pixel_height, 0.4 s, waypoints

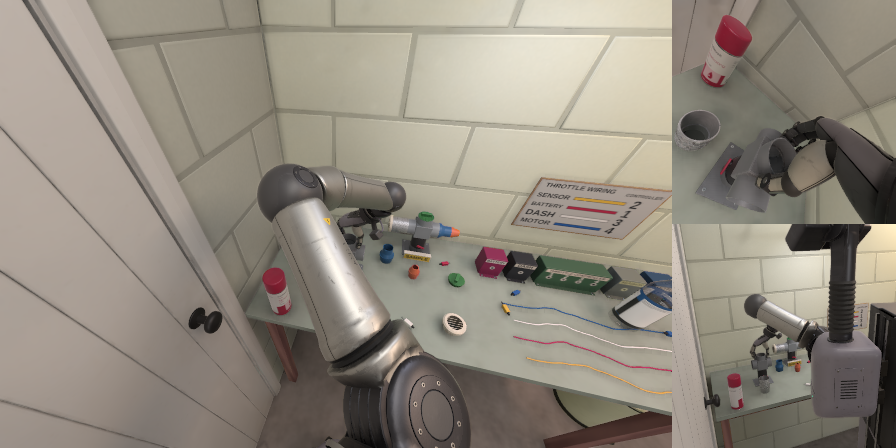R 35 498 488, 0 100 -2, -90 1 43, 46, tips 15 8 104, 19 67 105, 3 66 105, -11 59 102. Base. Head -57 41. Camera 641, 0 66 75, 100 0 0

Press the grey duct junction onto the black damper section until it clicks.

R348236162500500500525t499491500i499512500m500518500r501519500 B500500500
